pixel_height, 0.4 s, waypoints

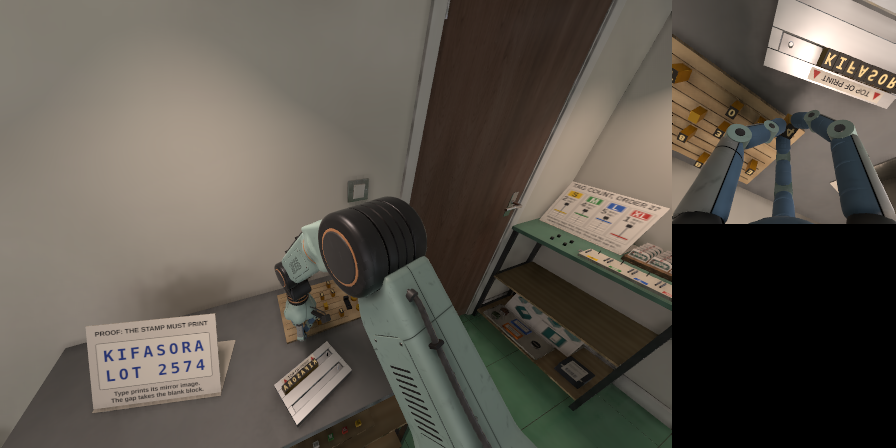R -100 653 430, 4 100 1, -87 4 -50, 11, tips 0 -6 145, 16 8 146, -15 7 146. Base. Camera 726, 0 52 85, 100 0 0

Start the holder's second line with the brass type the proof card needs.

R320355069498483503489t500507496i486495493m515495492 B500500500
